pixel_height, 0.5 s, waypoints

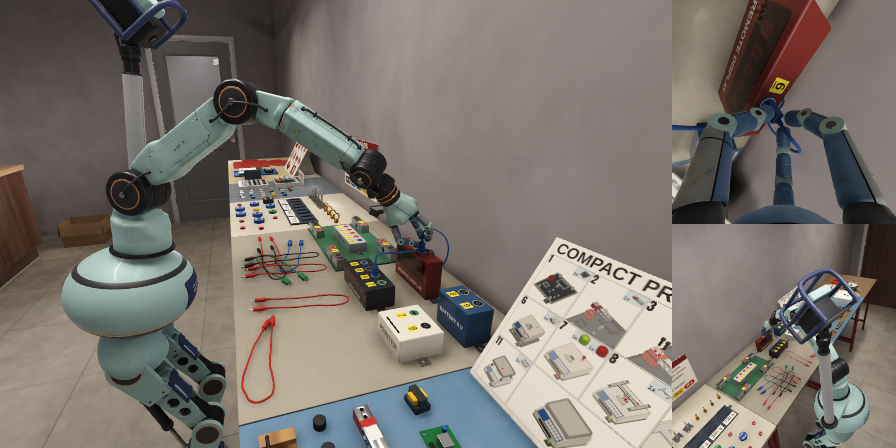R 227 350 885, 60 78 16, 74 -62 26, 15, tips 0 -21 147, 8 5 144, -15 8 146. Base. Camera 499, 0 33 94, 100 1 0

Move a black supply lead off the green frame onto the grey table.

R420236152500500500518t500496500i513507502m494505502
